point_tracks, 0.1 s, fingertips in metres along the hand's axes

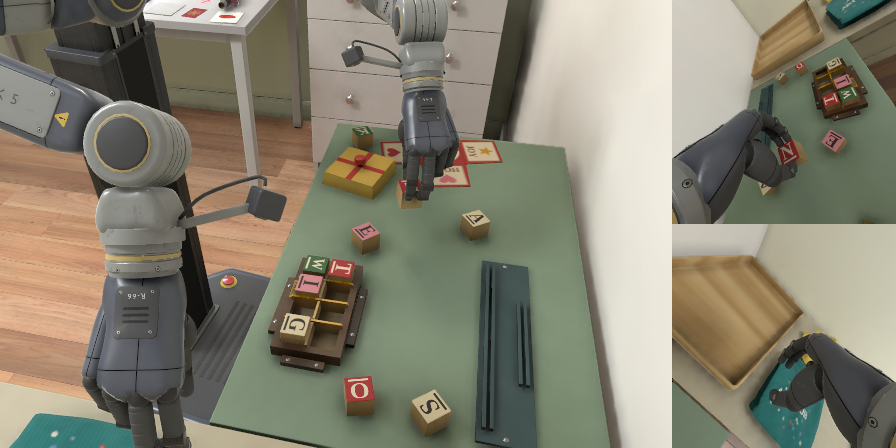R -140 168 506, 0 76 65, 2 65 -76, 42, tips 15 18 125, 23 76 126, 6 75 125, -10 40 66, -21 39 59. L 116 -61 866, -2 76 64, -12 -64 76, 31, tips 15 -23 124, 24 -69 125, 6 -69 125, -10 -41 59, -21 -41 54. Base. Camera 626, -1 -76 -65
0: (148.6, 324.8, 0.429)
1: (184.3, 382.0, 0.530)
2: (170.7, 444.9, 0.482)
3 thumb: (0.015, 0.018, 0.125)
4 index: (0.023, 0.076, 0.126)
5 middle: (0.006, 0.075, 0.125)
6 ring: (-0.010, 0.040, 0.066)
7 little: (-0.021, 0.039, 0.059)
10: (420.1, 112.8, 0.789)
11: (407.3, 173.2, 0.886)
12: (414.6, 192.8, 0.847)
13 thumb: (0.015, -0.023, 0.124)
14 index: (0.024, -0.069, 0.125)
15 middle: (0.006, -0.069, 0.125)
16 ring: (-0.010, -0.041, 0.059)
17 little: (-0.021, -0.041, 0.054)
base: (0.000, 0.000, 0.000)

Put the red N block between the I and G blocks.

0: (148.8, 324.6, 0.429)
1: (184.4, 381.9, 0.530)
2: (170.9, 444.6, 0.483)
7 little: (-0.022, 0.040, 0.059)
10: (406.8, 120.4, 0.773)
11: (393.7, 184.8, 0.862)
12: (402.4, 198.7, 0.836)
13 thumb: (0.015, -0.029, 0.123)
14 index: (0.023, -0.067, 0.124)
15 middle: (0.006, -0.066, 0.124)
17 little: (-0.021, -0.040, 0.054)
